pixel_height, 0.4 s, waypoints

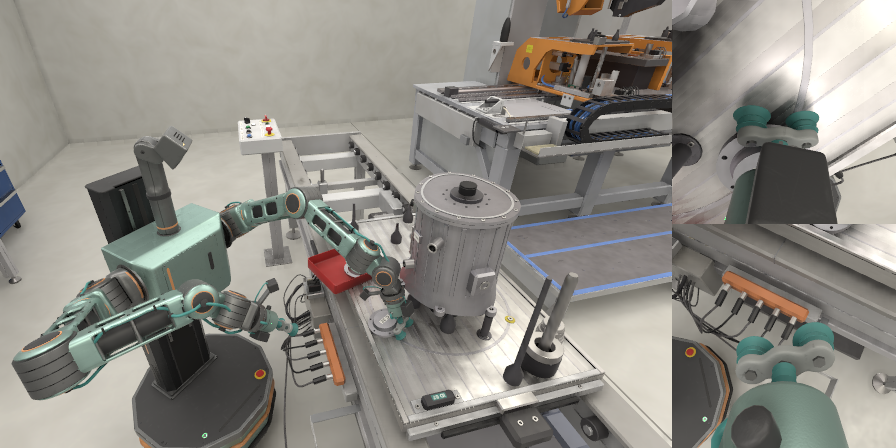R -130 715 680, 55 72 42, 76 -23 -61, 40. L 188 807 755, 29 93 -21, -62 1 -79, 40. Camera 830, 0 51 86, 100 1 0

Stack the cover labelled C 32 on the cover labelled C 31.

R285326114500500500500 L394317024500500501500
